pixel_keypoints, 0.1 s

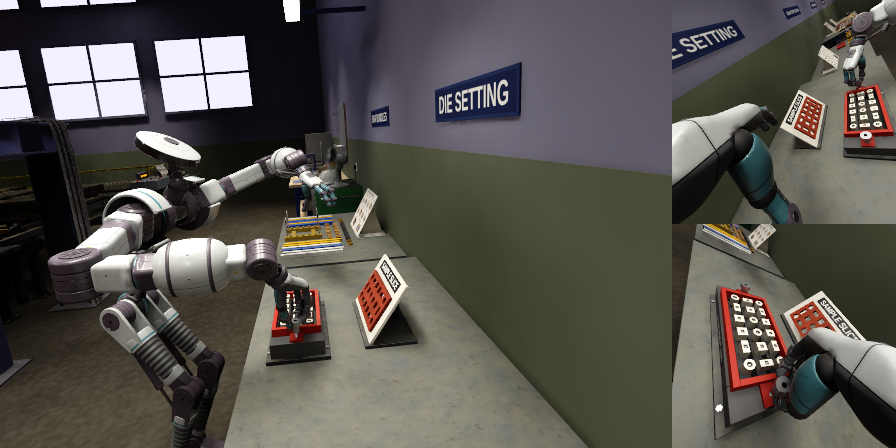R -119 279 1216, 8 97 22, 60 -22 77, 23, tips 22 36 153, 34 80 154, 9 79 155. L -77 -61 1734, 20 98 6, -62 7 78, 119, tips 21 37 138, 30 -152 138, 5 -152 139. Base. Camera 1497, -8 -97 -22

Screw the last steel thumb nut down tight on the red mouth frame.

R454586501455646506462641496t501516496i499493498m500491497 L475434500t500500500i500500499m500500500 B500500500
